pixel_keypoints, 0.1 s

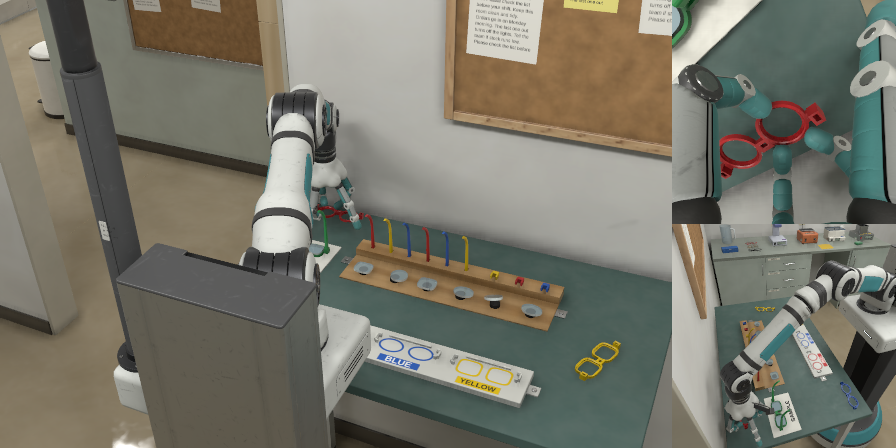R -22 -31 2072, 5 84 55, 45 -51 74, 39, tips 0 -30 133, 95 -31 143, 17 20 133, -17 21 133, -97 -31 141. Base. Camera 1146, -5 -83 -55

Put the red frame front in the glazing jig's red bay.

R485407479484479483493465478t500504498i505498496m498497498r502496498l504501502 B500500500
